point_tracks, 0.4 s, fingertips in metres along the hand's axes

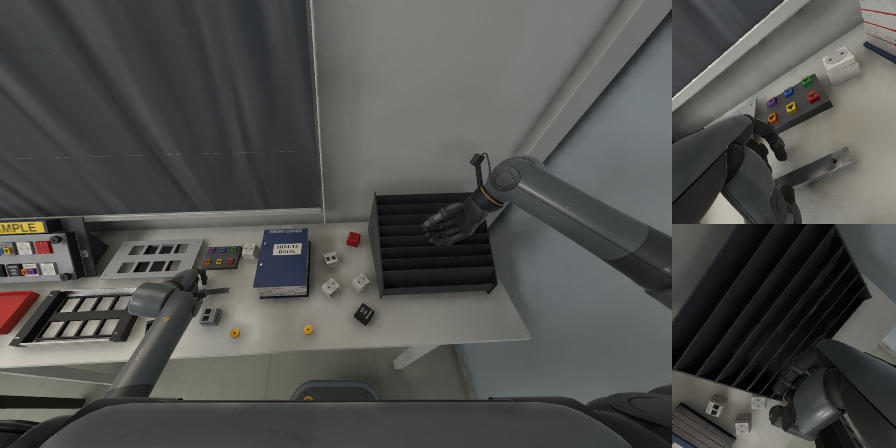R 249 10 600, -87 34 36, 50 54 68, 13, tips 17 32 123, 25 62 125, 6 61 125, -14 62 121. L -439 219 735, 1 64 77, 31 73 -61, 16, tips 17 -23 107, 26 -69 109, 6 -44 75, -13 -40 67. Base. Head 0 50. Camera 722, 0 -64 -77
0: (477.2, 210.7, 0.556)
1: (426.7, 223.5, 0.588)
2: (429.3, 230.1, 0.611)
3 thumb: (0.017, 0.032, 0.123)
4 index: (0.025, 0.062, 0.125)
5 middle: (0.006, 0.061, 0.125)
6 ring: (-0.014, 0.062, 0.121)
10: (181.7, 272.7, 0.643)
11: (201.0, 294.8, 0.724)
12: (201.6, 284.7, 0.746)
13 thumb: (0.017, -0.023, 0.107)
14 index: (0.026, -0.069, 0.109)
15 middle: (0.006, -0.044, 0.075)
16 ring: (-0.013, -0.040, 0.067)
base: (0.000, 0.000, 0.000)
head: (-0.002, 0.880)

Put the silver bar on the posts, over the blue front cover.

0: (477.2, 210.7, 0.556)
1: (426.6, 223.5, 0.589)
2: (429.3, 230.1, 0.611)
4 index: (0.024, 0.062, 0.125)
10: (184.6, 275.2, 0.655)
11: (203.2, 296.7, 0.736)
12: (203.7, 286.6, 0.758)
13 thumb: (0.018, -0.023, 0.107)
14 index: (0.027, -0.069, 0.109)
